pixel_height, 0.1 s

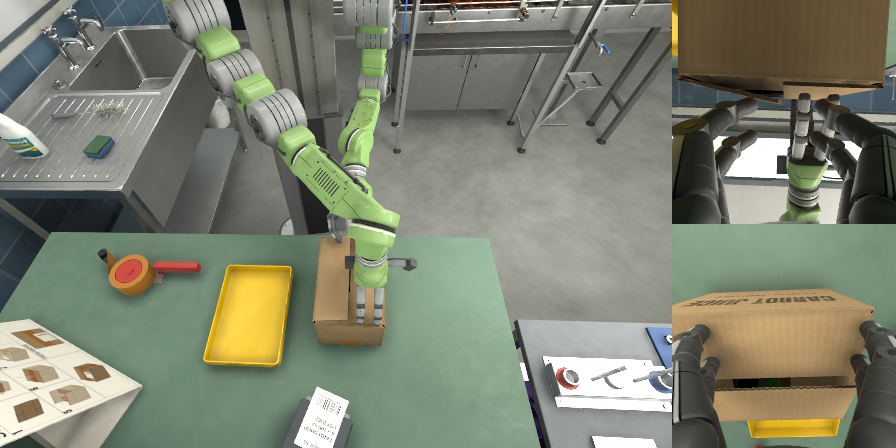R 42 732 334, 0 100 0, -7 0 -100, 126, tips 18 -77 145, 18 79 144, -18 77 145, -18 -77 145. L 6 706 456, -7 40 -92, 100 1 -7, 53, tips 18 36 146, 18 -33 146, -18 -35 147, -18 35 147. Base. Camera 897, -4 82 58, 100 5 0

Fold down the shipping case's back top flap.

R368289152500500501499t501507503i500496502m500493503r500505502 L351240178501500499483t500500500i500507500m500500500r500500500 B500500500
